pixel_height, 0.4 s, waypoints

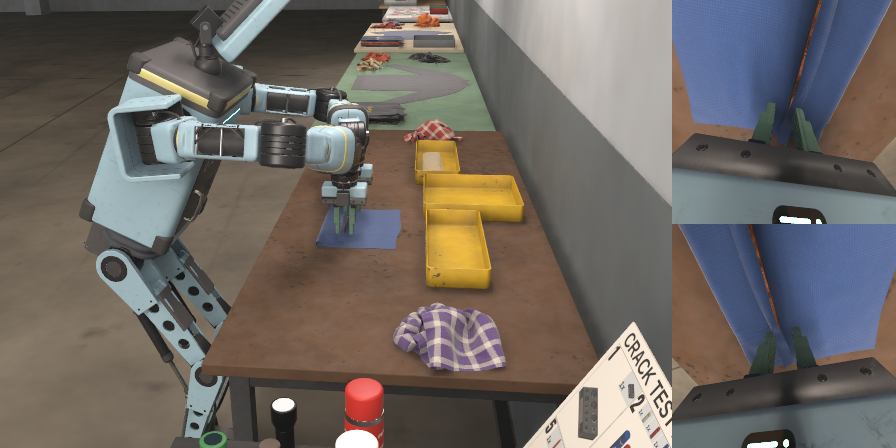R 13 675 1671, -1 100 0, 99 1 -12, 24. L 35 674 1832, 0 100 0, -99 0 13, 25. Base. Camera 701, -1 37 93, 100 1 0

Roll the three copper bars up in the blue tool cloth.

R348228026500500500499 L354206026500500500499 B500500500
